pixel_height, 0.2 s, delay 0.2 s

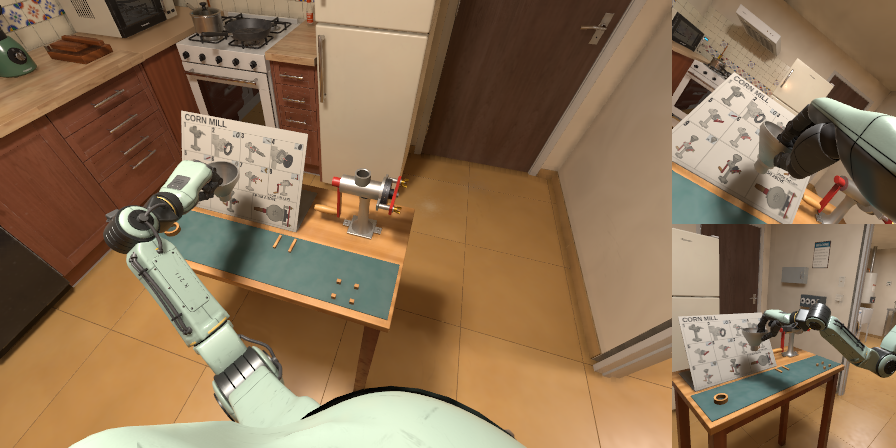R -324 528 581, 13 81 57, 22 -59 78, 0, tips 19 45 148, 30 61 150, 8 62 149, -13 52 68. Base. Head 31 49. Camera 739, 0 75 66, 100 0 0

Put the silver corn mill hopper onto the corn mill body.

R243176243496517501500t505537483i496484492m498483490r500500500 B500500500 E499500
